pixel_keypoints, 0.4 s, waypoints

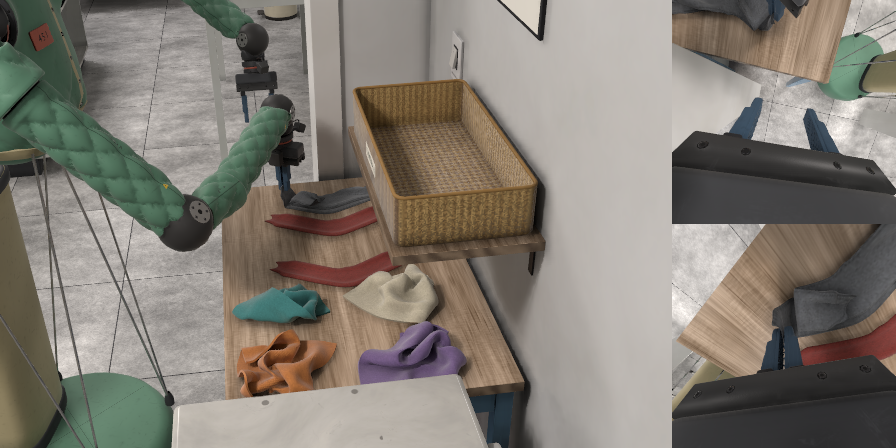R -136 -102 2183, 5 86 51, 93 14 -33, 4. L -209 -292 2272, 7 98 19, -99 9 -10, 59. Base. Camera 1871, -3 -85 -52

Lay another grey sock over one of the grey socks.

R463382492452439495463444495 L419274500
